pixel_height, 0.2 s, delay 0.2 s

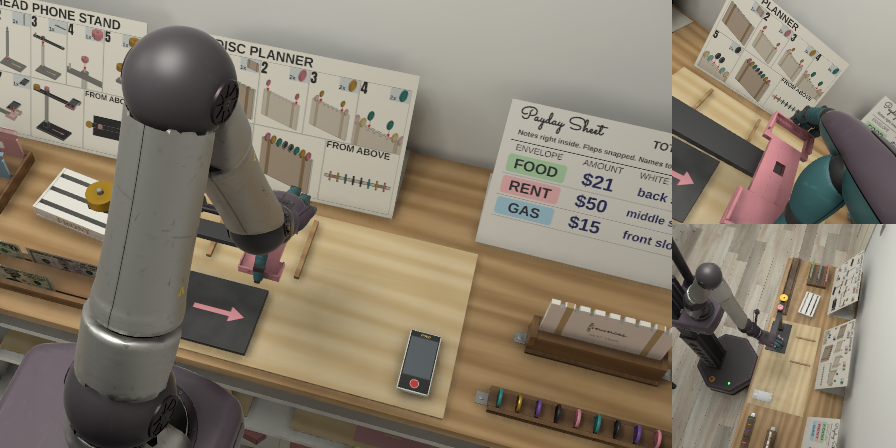R -68 1056 726, -5 100 2, 28 0 96, 96, tips 15 -24 117, 22 118 117, 5 118 119, -12 117 116, -28 109 99. Base. Camera 1359, 2 81 58, 100 -3 0

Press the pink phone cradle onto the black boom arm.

R273242297t498525508i499477508m500489503r500489504l500501499
